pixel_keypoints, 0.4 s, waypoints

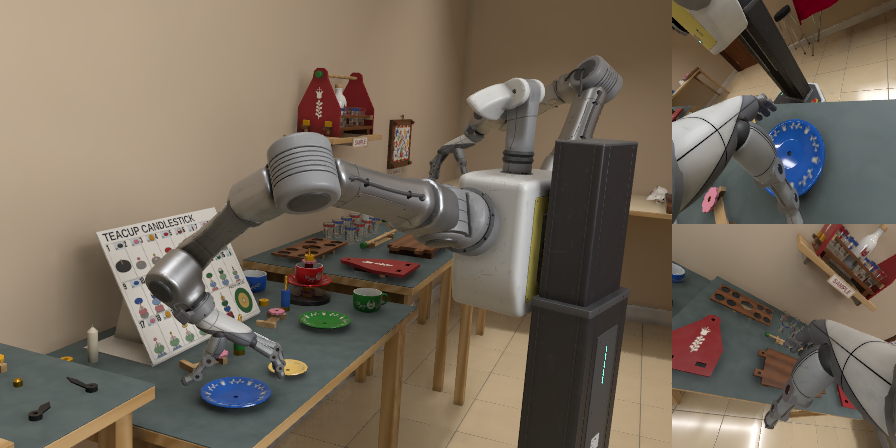R 352 -141 2124, -5 98 18, -76 -15 63, 104, tips 9 -10 133, 25 112 135, 7 113 135, -11 113 131. L -189 297 1264, -4 98 18, -94 3 -33, 104, tips 6 35 118, 25 -137 116, 6 -138 118, -12 -137 114. Base. Camera 570, 5 -98 -19

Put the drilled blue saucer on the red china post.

R614374500628435500594428500 L397663503365761503430748503t500499500i500502502m500501501r500500500 B500500500
